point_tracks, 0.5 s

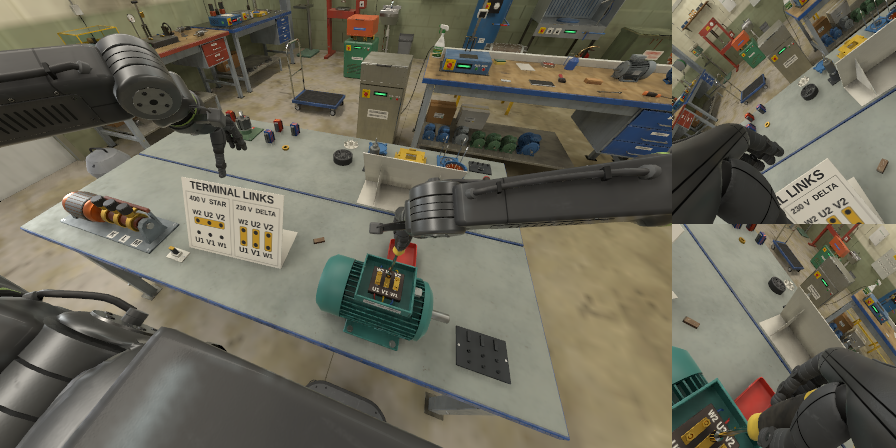R 142 36 498, 5 70 71, 10 -71 69, 21, tips 14 21 105, 19 52 104, 3 58 104, -10 49 101, -23 53 91. L -220 -139 476, 0 65 76, -12 76 -64, 81, tips 13 10 103, 18 -89 104, 3 -90 105, -11 -90 102, -24 -88 86. Base. Camera 802, 0 -64 -77
0: (408.6, 196.9, 0.413)
1: (399.9, 246.6, 0.484)
2: (398.0, 232.4, 0.512)
3: (0.014, 0.021, 0.105)
4: (0.019, 0.052, 0.104)
5: (0.003, 0.058, 0.104)
6: (-0.010, 0.049, 0.101)
7: (-0.023, 0.053, 0.091)
10: (207.1, 96.7, 0.384)
11: (221.0, 172.0, 0.444)
12: (240.9, 144.8, 0.508)
13: (0.013, 0.010, 0.103)
14: (0.018, -0.089, 0.104)
15: (0.003, -0.090, 0.105)
16: (-0.011, -0.090, 0.102)
17: (-0.024, -0.088, 0.086)
base: (0.000, 0.000, 0.000)

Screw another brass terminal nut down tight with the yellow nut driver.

0: (410.9, 190.0, 0.407)
1: (398.1, 238.4, 0.483)
2: (401.4, 230.4, 0.500)
3: (0.016, 0.050, 0.094)
4: (0.017, 0.039, 0.099)
5: (0.004, 0.049, 0.101)
6: (-0.010, 0.047, 0.100)
7: (-0.023, 0.052, 0.091)
10: (206.6, 96.8, 0.386)
11: (220.7, 171.9, 0.445)
12: (240.6, 144.8, 0.509)
